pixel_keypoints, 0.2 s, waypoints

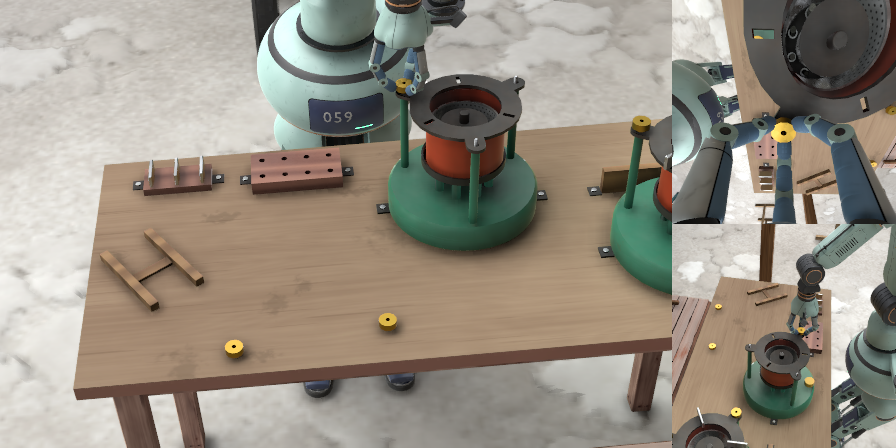R 115 -238 1876, 5 75 66, -42 62 -67, 21, tips 0 -19 146, 15 9 146, -17 10 146. Base. Camera 1289, -5 -75 -66

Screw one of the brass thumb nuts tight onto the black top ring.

R566195500572282496561292504t500516492i482488488m519486488 B500500500
